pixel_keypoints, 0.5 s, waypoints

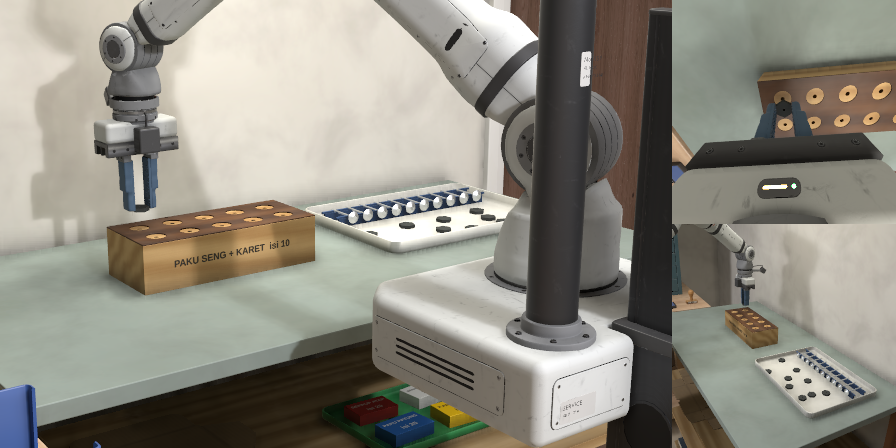R -286 -34 1632, 1 97 26, 81 -16 56, 22. Base. Camera 506, 0 -97 -26

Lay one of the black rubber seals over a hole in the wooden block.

R299349501291472502314467500 B500500500
